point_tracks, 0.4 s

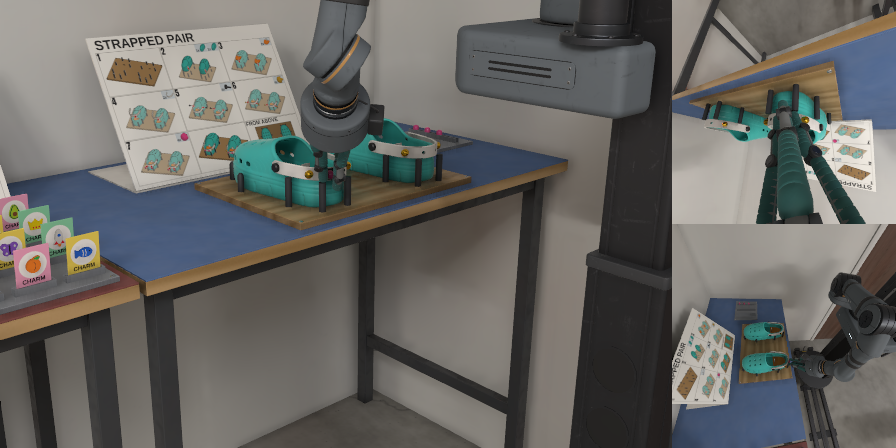R -5 -78 1395, -2 49 87, -57 71 -41, 16. Base. Camera 449, 0 -95 -32
0: (333.5, 132.1, 1.290)
1: (338.6, 167.2, 1.403)
2: (325.7, 182.5, 1.388)
base: (0.000, 0.000, 0.000)

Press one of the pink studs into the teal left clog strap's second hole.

0: (333.9, 132.4, 1.289)
1: (337.9, 168.9, 1.400)
2: (327.4, 181.4, 1.388)
